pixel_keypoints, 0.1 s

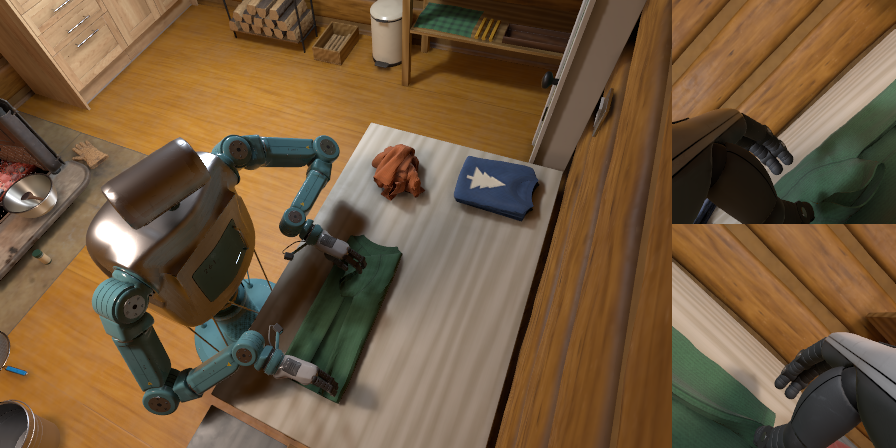R -27 417 1146, 57 63 53, 70 -3 -71, 42, tips 15 18 124, 21 76 125, 4 75 125. L 48 130 1309, 53 63 57, -73 0 69, 42, tips 15 -18 124, 21 -76 125, 4 -76 125. Base. Camera 1223, -11 -55 -83

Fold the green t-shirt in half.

R460707497480734497495743502t500501500i500500500m500500500 L493528497506562499523565500t500500500i500500500m500500500 B500500500
